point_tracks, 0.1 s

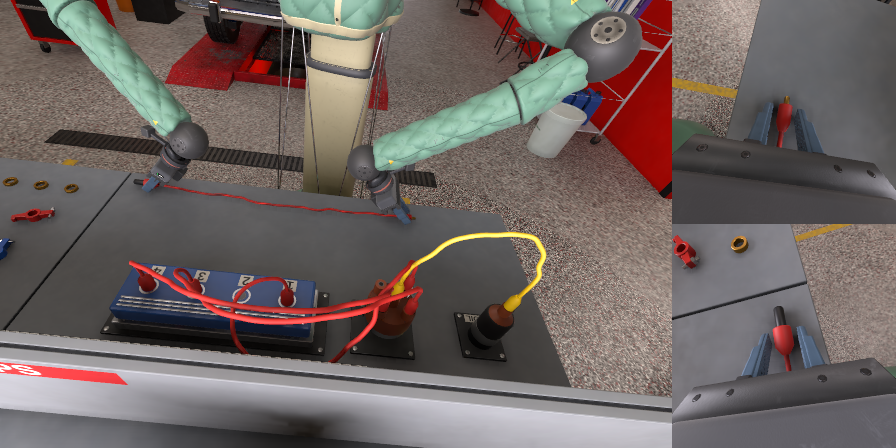R -511 -116 913, -74 42 52, 8 -72 69, 37. L 195 -26 922, 59 60 54, -9 71 -70, 31. Base. Camera 642, 10 -69 -72
0: (171.4, 158.5, 0.850)
1: (145.8, 187.9, 0.894)
2: (155.4, 175.0, 0.933)
10: (382.4, 185.5, 0.858)
11: (405.1, 220.3, 0.904)
12: (404.0, 207.6, 0.940)
base: (0.000, 0.000, 0.000)

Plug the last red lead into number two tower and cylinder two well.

0: (171.3, 158.3, 0.850)
1: (149.2, 183.6, 0.906)
2: (152.6, 179.1, 0.920)
10: (382.3, 185.5, 0.857)
11: (404.6, 216.4, 0.914)
12: (404.2, 211.4, 0.928)
